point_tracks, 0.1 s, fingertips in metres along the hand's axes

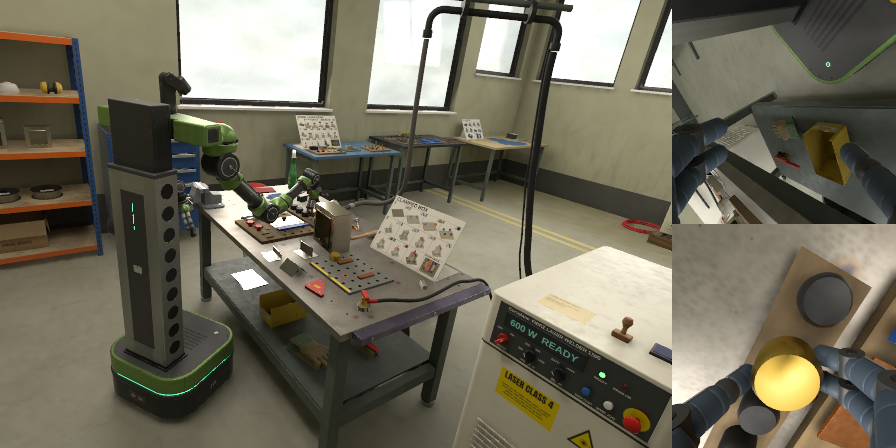R -130 -68 2345, -10 93 36, -36 31 -88, 43, tips 0 -29 145, 12 30 146, -12 31 146. L -743 32 2129, 40 88 -25, -10 31 94, 89, tips 0 54 145, 12 -53 147, -12 -53 147. Base. Camera 1617, 10 -93 -36
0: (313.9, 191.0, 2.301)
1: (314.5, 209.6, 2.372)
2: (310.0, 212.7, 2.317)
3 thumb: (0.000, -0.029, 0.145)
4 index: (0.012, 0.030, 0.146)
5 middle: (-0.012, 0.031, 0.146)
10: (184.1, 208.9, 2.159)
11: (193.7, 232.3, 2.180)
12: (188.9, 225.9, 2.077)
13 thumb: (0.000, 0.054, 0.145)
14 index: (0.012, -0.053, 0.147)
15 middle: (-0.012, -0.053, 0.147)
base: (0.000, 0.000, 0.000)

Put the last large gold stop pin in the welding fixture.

0: (324.8, 185.2, 2.274)
1: (324.2, 204.9, 2.335)
2: (320.5, 206.8, 2.293)
3 thumb: (0.000, 0.003, 0.131)
4 index: (0.012, 0.004, 0.138)
5 middle: (-0.012, 0.003, 0.138)
10: (184.1, 208.9, 2.159)
11: (193.6, 232.3, 2.180)
12: (188.8, 225.9, 2.077)
